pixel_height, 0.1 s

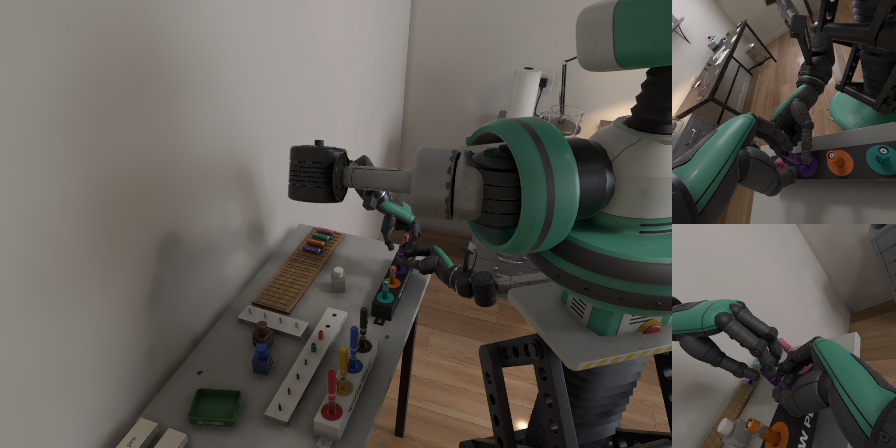R 164 766 1042, -95 21 22, 23 -1 97, 7, tips 15 35 124, 23 57 125, 6 57 125, -10 43 56, -22 42 51. L 155 729 1046, 0 100 -2, -100 0 -4, 20, tips 15 -30 124, 24 -65 125, 6 -65 125, -10 -41 64, -21 -39 58. Base. Camera 840, 0 54 84, 100 0 0

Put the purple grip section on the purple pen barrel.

R401258073500500500493t503526489i497485493m499486493r500500500l501500500 L398245112501450500499t500500500i500501500m500500500r500500502l500500501 B500500500
